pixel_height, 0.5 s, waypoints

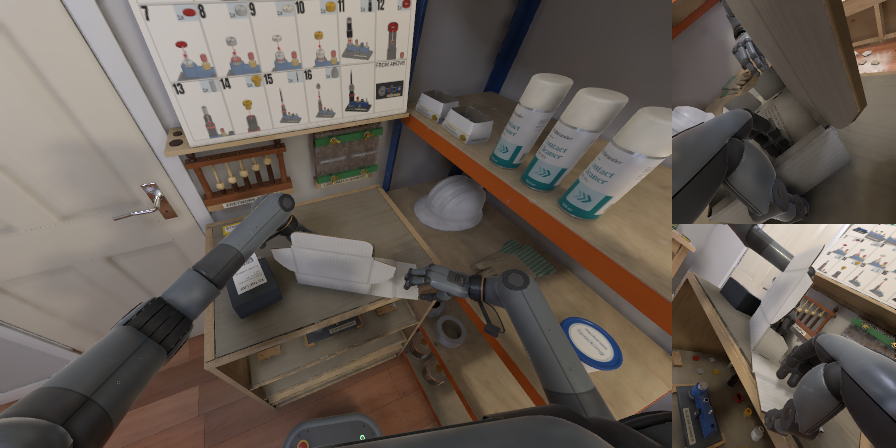R 225 614 324, -42 88 23, -77 -48 41, 40, tips 17 19 124, 26 75 125, 6 75 124, -13 40 67. L -76 627 427, 3 100 -1, -98 3 20, 64, tips 17 -6 124, 27 -87 125, 6 -87 125, -13 -40 67. Base. Head -7 47. Camera 654, 0 73 68, 100 0 0

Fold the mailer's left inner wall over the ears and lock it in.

R409289036501500503490t500500500i500501500r500500499 L310264014498500504499t500500500i500500500m500502502r500500501 B500500499
